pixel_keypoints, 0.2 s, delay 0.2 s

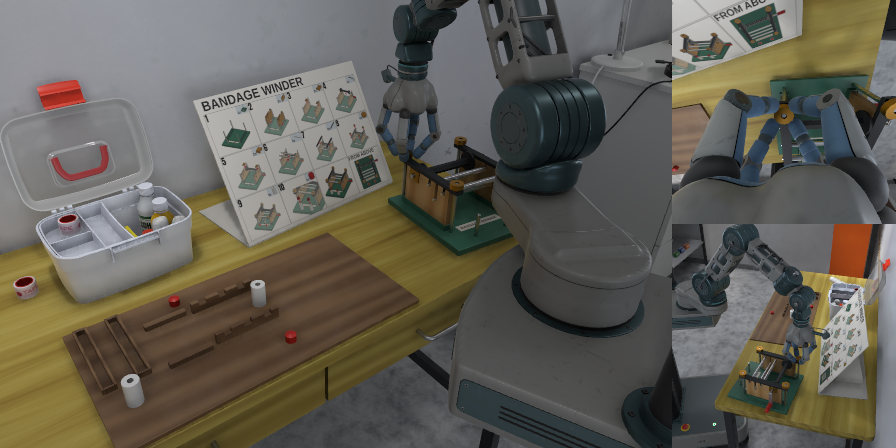R 151 -159 1204, 0 85 52, 95 17 -27, 25, tips 0 -22 157, 22 0 156, 0 22 156, -22 0 157. Base. Camera 624, 0 -85 -52

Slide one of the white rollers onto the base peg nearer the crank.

R573307500556386501582391499t500494501i506500502m500506500r494500501 B500500500
